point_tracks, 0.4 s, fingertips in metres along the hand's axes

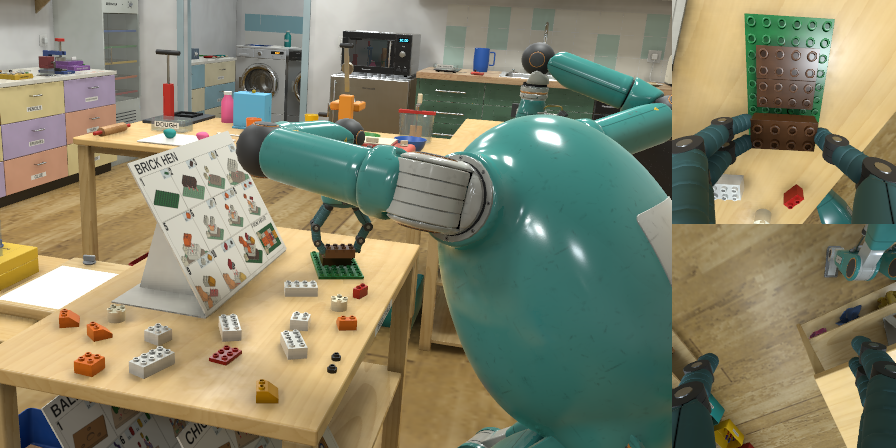R 433 -138 1674, -6 96 27, -61 18 -77, 126, tips 0 -75 146, 12 74 147, -12 74 147. L 8 46 1549, -6 96 29, 99 2 16, 57, tips 0 37 145, 12 -38 147, -12 -38 147. Base. Camera 1251, 5 -96 -28
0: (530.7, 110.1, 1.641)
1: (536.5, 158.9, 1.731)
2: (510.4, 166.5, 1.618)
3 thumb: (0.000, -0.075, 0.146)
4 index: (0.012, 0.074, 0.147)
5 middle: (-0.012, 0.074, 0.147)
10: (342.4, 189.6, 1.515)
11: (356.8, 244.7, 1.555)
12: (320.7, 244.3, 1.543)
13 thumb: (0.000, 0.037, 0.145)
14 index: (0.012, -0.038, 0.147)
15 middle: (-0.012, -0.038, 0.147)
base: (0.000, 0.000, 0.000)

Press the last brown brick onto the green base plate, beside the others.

0: (530.8, 110.1, 1.641)
1: (536.6, 158.9, 1.731)
2: (510.4, 166.5, 1.618)
10: (342.7, 191.9, 1.516)
11: (353.2, 246.8, 1.556)
12: (324.1, 246.3, 1.546)
13 thumb: (0.000, 0.012, 0.139)
14 index: (0.012, -0.017, 0.143)
15 middle: (-0.012, -0.017, 0.143)
